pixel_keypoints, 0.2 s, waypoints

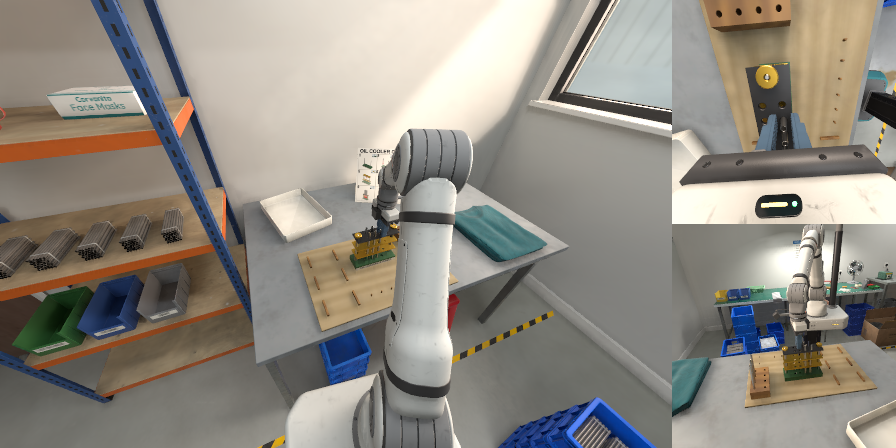R 173 29 848, 0 77 64, 36 59 -72, 19. Base. Camera 1559, 0 -77 -64

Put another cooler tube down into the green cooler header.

R550466489543501490548511490 B501500500
